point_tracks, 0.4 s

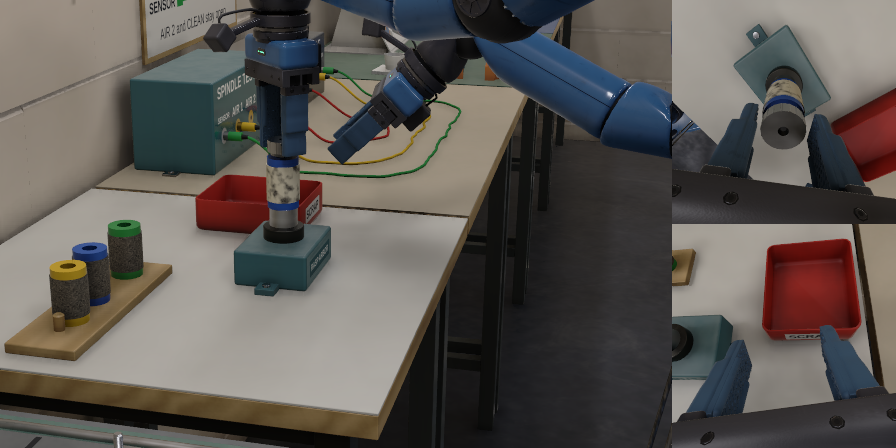R 11 -106 1479, -72 63 29, 10 -32 94, 62. L -63 -99 1326, 0 95 31, -52 -27 81, 45. Camera 490, 0 -95 -32
0: (410.4, 82.4, 1.445)
1: (340.0, 150.5, 1.441)
2: (345.8, 135.1, 1.518)
10: (279.7, 38.2, 1.289)
11: (268.7, 134.1, 1.353)
12: (295.0, 145.4, 1.299)

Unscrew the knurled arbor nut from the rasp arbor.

10: (280.1, 38.6, 1.288)
11: (292.1, 133.7, 1.355)
12: (270.9, 146.4, 1.297)
